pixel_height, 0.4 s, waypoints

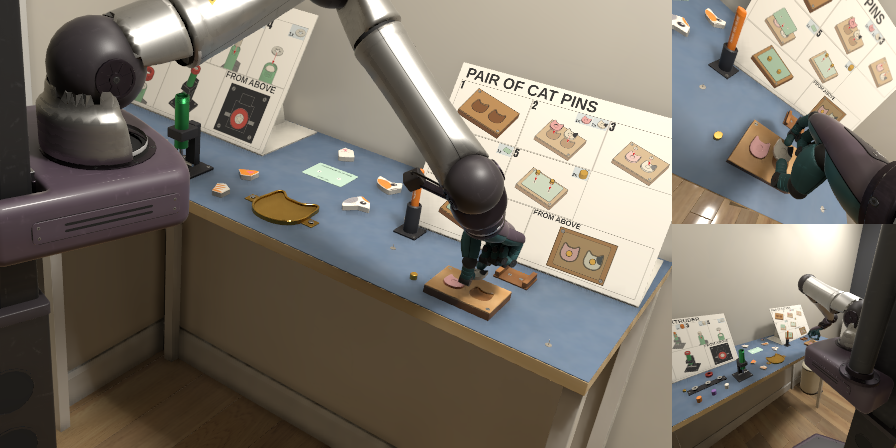R 286 636 1072, 3 100 3, 57 -4 82, 12, tips 17 28 107, 17 65 108, 6 45 63, -10 42 56, -22 41 51. Base. Camera 675, 5 47 88, 99 -11 0

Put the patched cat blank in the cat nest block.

R480293018500501500488t501504497i501493497m500500500r500500500l501499502 B500500500
